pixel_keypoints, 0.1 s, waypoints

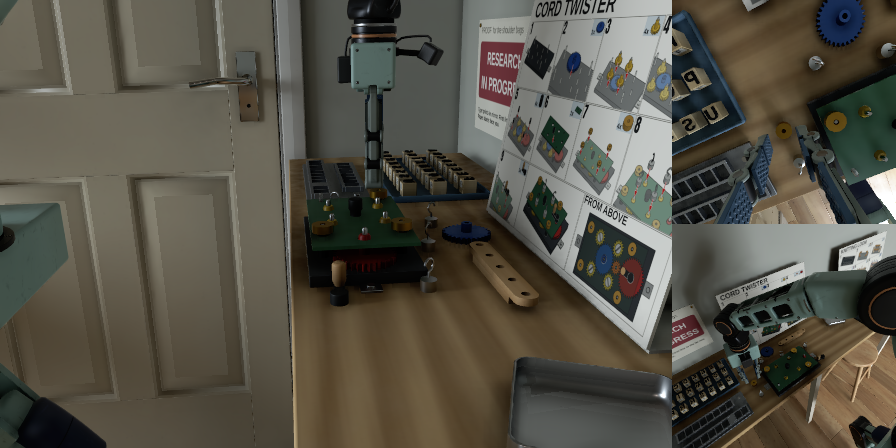R 57 -80 892, 2 95 31, -9 31 -95, 34. Base. Camera 261, -2 -95 -30

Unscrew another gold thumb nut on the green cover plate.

R539272473551394465525403482 B500500500
